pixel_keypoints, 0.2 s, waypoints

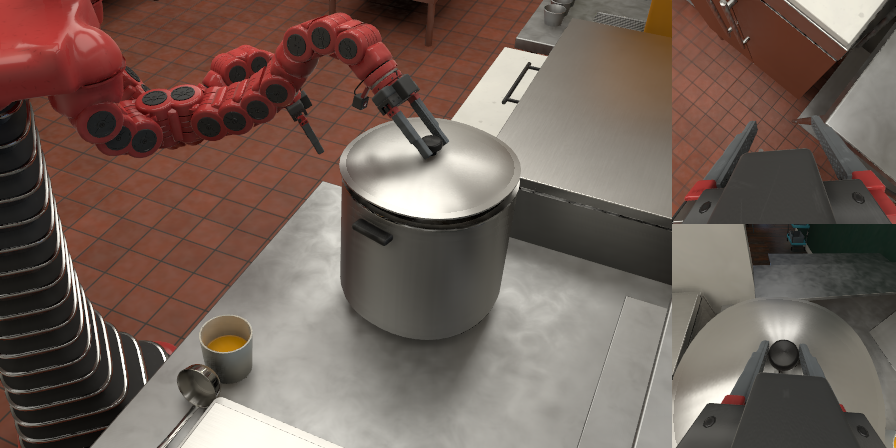R 180 -145 1539, 60 80 0, -64 48 -60, 44. L -56 -211 2124, 42 69 60, 30 52 -80, 80. Camera 1227, 1 -78 -63

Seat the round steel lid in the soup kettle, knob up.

R558307512605374510589393514 L457321500483388500472363500
